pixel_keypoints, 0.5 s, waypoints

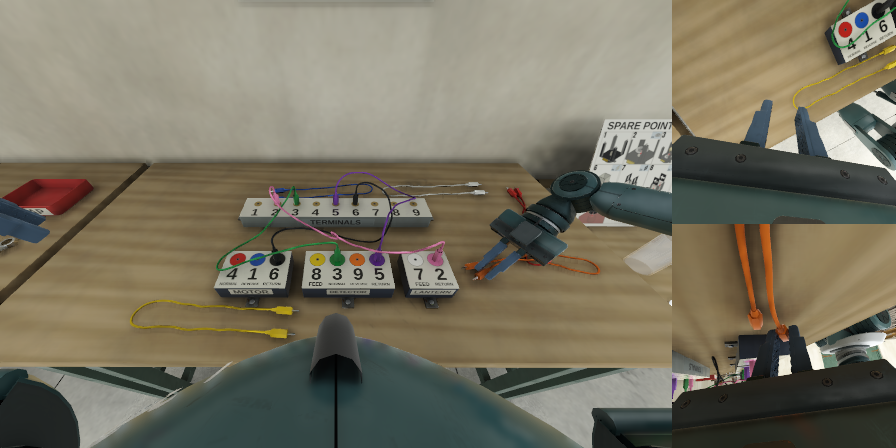R 312 96 465, -61 74 27, 50 63 -59, 14. L -419 3 307, 22 48 85, 75 47 -46, 30. Base. Head 0 46. Camera 432, 0 -70 -72

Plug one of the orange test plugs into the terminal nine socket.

R738438311661498391669511425 L088409499 B500500500 E501500
